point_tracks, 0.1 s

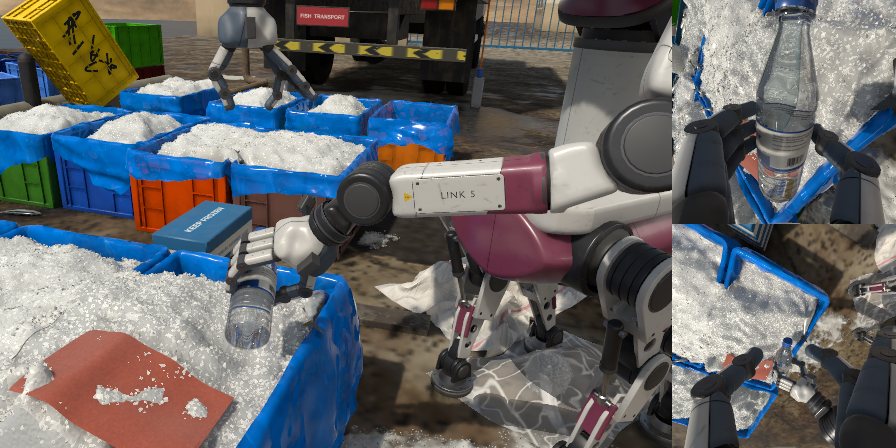R -144 -206 900, -3 93 36, 97 -7 24, 48, tips 0 -34 145, 23 101 131, 0 32 146, -23 102 129. L -117 92 800, -69 57 45, 73 52 45, 56, tips 0 37 144, 23 -37 147, 0 -37 147, -23 -37 147. Camera 809, 4 -93 -38
0: (246.2, 23.1, 0.856)
1: (227.9, 99.8, 0.891)
2: (269.0, 99.3, 0.908)
3: (0.000, -0.034, 0.145)
4: (0.023, 0.101, 0.131)
5: (0.000, 0.032, 0.146)
6: (-0.023, 0.102, 0.129)
10: (309.9, 240.0, 0.746)
11: (276.0, 296.3, 0.818)
12: (235.6, 272.3, 0.783)
13: (0.000, 0.037, 0.144)
14: (0.023, -0.037, 0.147)
15: (0.000, -0.037, 0.147)
16: (-0.023, -0.037, 0.147)

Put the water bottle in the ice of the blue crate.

0: (246.4, 23.0, 0.856)
1: (228.0, 99.8, 0.891)
2: (269.3, 99.3, 0.907)
4: (0.023, 0.104, 0.128)
5: (0.000, 0.032, 0.147)
10: (298.6, 250.4, 0.737)
11: (271.6, 315.1, 0.797)
12: (236.5, 293.4, 0.785)
13: (0.000, 0.015, 0.139)
14: (0.023, -0.023, 0.145)
15: (0.000, -0.023, 0.145)
16: (-0.023, -0.024, 0.145)
